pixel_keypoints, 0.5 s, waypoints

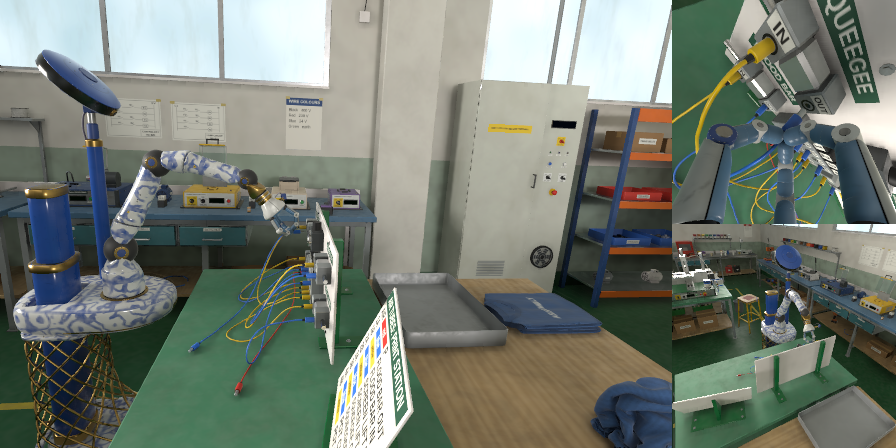R -159 29 1512, 63 75 20, 41 -10 -90, 2, tips 0 -9 133, 7 4 130, -8 7 134. Base. Camera 647, 4 -97 -24

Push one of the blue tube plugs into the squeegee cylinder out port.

R441474499459512496461512503t500504498i500500500m504495497 B500500500
